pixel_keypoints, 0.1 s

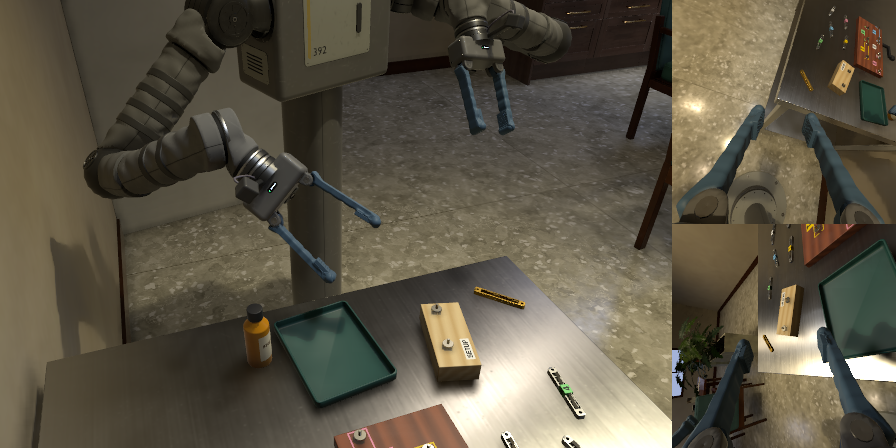R 19 33 833, 78 63 0, -63 77 13, 90. L 283 -181 1029, 16 97 -16, -88 7 -47, 54. Camera 623, 0 -83 -55

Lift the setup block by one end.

R500473469582520498531594494 L633277480638373488662368490
